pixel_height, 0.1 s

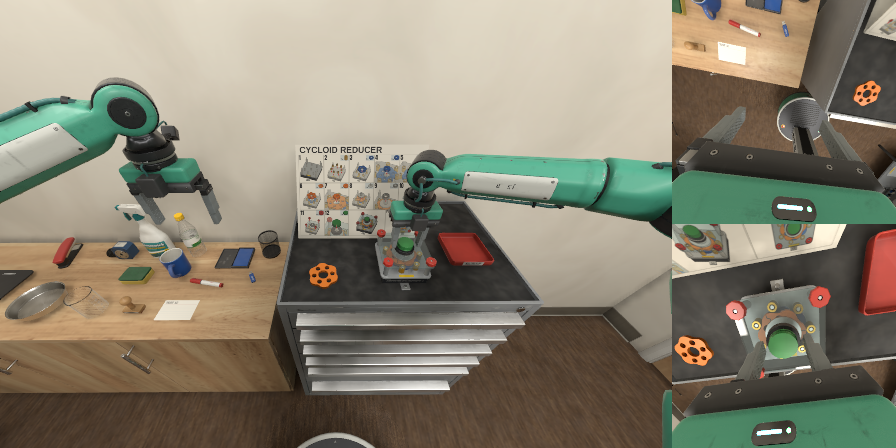R 190 426 430, 0 100 0, 100 1 3, 56. L -310 291 366, 0 100 0, 100 0 1, 110. Base. Camera 528, 0 65 76, 100 0 0

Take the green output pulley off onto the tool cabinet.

R406241102500500500474 L186216237500500500500 B500500500
